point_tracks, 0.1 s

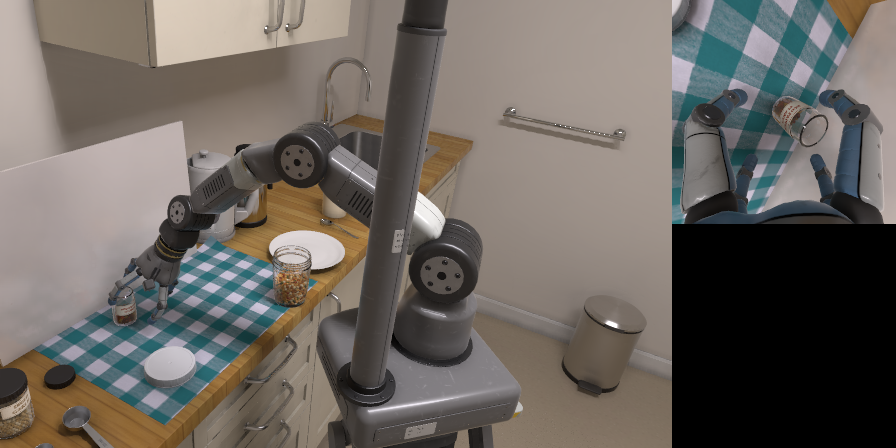R -396 148 1025, -57 74 37, -59 -68 44, 100, tips 0 -58 123, 56 0 123, 0 56 123, -56 0 123. Camera 698, 9 -88 -46
0: (164.9, 253.8, 0.980)
1: (151.7, 318.9, 0.999)
2: (126.4, 274.7, 1.051)
3: (0.000, -0.058, 0.123)
4: (0.056, 0.000, 0.123)
5: (0.000, 0.056, 0.123)
6: (-0.056, 0.000, 0.123)

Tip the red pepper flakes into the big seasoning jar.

0: (162.6, 261.5, 0.988)
1: (147.6, 323.1, 1.009)
2: (125.8, 284.3, 1.055)
3: (0.000, -0.053, 0.123)
4: (0.044, 0.000, 0.123)
5: (0.000, 0.044, 0.123)
6: (-0.044, 0.000, 0.123)
